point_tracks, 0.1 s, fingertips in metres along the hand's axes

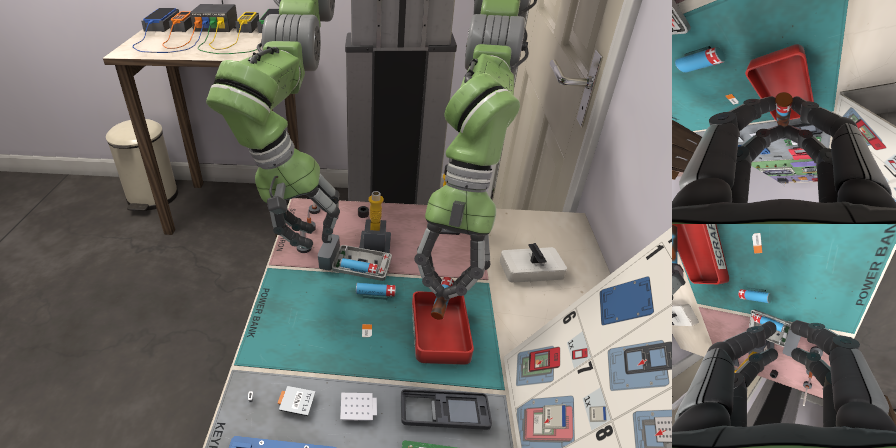R -31 11 827, 36 71 60, -93 26 26, 15, tips 18 -16 146, 18 16 146, -18 16 147, -18 -16 147. L 159 90 753, -13 95 29, 92 22 -32, 12, tips 19 13 147, 18 -15 146, -18 -5 144, -18 6 144. Base. Camera 1440, -3 -80 -61
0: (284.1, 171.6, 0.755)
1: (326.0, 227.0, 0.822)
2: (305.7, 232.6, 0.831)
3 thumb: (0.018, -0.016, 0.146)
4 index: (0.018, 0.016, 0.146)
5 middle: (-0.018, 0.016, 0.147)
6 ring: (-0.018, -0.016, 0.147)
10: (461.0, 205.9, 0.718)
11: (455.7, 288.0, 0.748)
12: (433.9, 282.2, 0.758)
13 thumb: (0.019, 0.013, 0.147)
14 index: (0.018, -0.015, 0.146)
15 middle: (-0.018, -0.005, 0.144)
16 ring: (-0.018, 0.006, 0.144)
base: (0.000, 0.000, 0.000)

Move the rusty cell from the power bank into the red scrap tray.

0: (284.1, 172.0, 0.755)
1: (326.1, 227.3, 0.822)
2: (305.7, 232.9, 0.831)
5 middle: (-0.018, 0.017, 0.147)
6 ring: (-0.018, -0.016, 0.146)
10: (458.3, 210.3, 0.720)
11: (449.8, 290.9, 0.752)
12: (436.2, 287.5, 0.758)
13 thumb: (0.019, 0.001, 0.141)
14 index: (0.019, 0.003, 0.139)
15 middle: (-0.018, 0.005, 0.139)
16 ring: (-0.018, -0.003, 0.139)
